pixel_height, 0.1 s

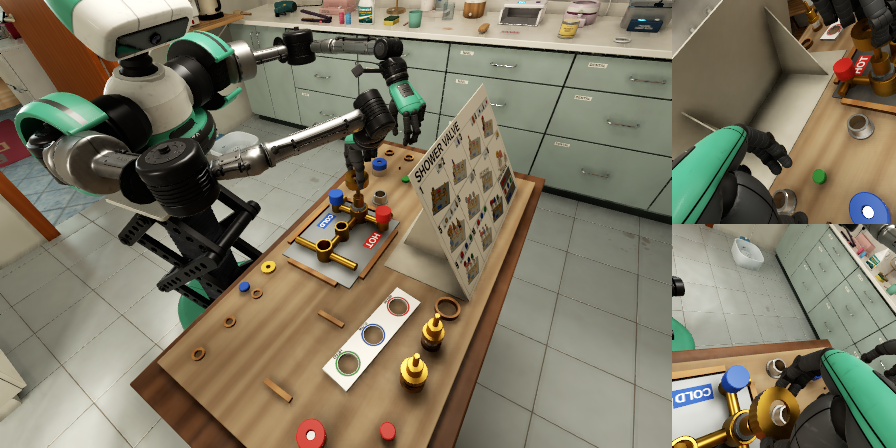R 12 447 627, 0 100 0, -17 0 99, 49, tips 15 15 124, 24 79 125, 6 78 125, -10 42 56, -22 42 51. L 144 460 817, 0 100 0, -42 0 91, 47, tips 15 -15 124, 23 -77 125, 6 -78 125, -10 -40 66, -21 -39 59. Base. Camera 604, -6 69 72, 100 8 0

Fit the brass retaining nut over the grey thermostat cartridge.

R356177150499501500486t502522496i499489498m500489497r500499501l501500500 L401135144t500500500i500500500m500500500r500500500l500500500 B500500500
